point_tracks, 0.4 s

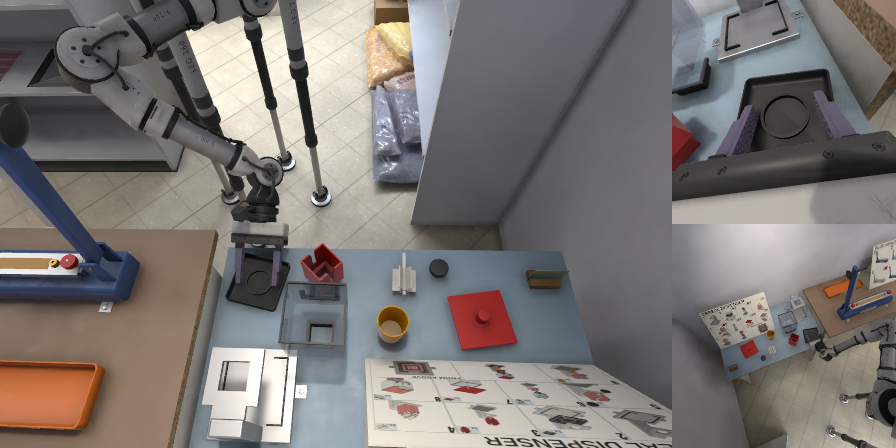R -166 115 833, -7 100 -3, -99 -6 11, 67. Base. Camera 1525, -5 -51 -86
0: (260.3, 221.0, 0.836)
1: (276.4, 279.2, 0.828)
2: (236.5, 276.0, 0.837)
base: (0.000, 0.000, 0.000)

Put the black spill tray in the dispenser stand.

0: (260.7, 221.2, 0.837)
1: (267.2, 278.7, 0.831)
2: (245.7, 276.9, 0.836)
